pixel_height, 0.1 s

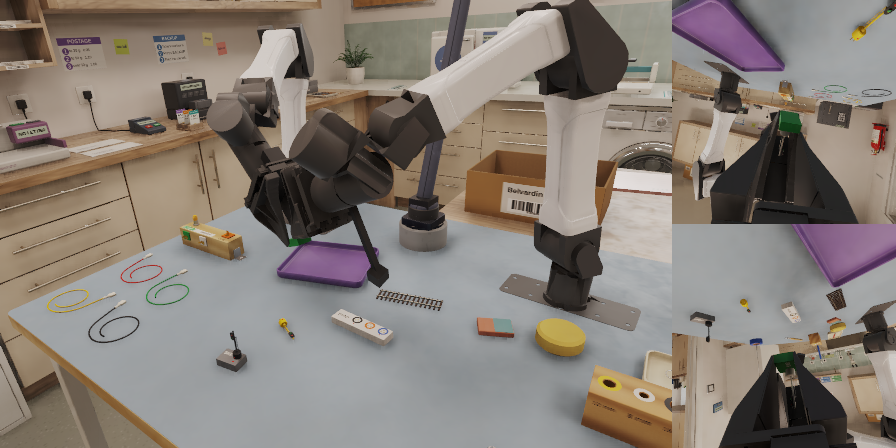R -88 301 644, 50 61 -62, 78 -1 63, 24. L -62 280 619, -58 42 70, -77 0 -64, 36. Camera 424, -2 40 92, 100 6 0

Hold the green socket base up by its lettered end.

R291236123500500500490 L305230142500500499500
